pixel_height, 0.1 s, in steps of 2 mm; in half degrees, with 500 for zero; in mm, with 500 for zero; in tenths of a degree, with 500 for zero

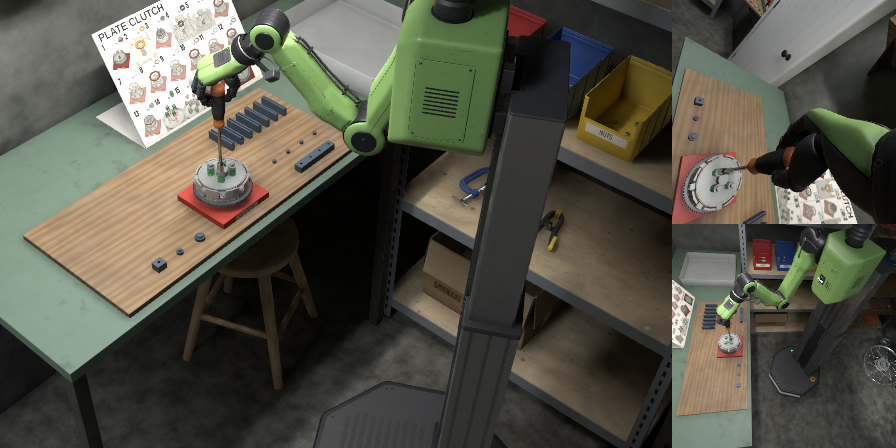R -206 1151 1586, -7 94 34, -98 -1 -17, 23, tips 15 25 124, 24 64 125, 7 62 125, -11 43 56. Base. Camera 2317, 3 69 73, 100 -4 0

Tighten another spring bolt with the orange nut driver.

R216097583508491502485t502515496i499494498m499490496r500500500 B500500500
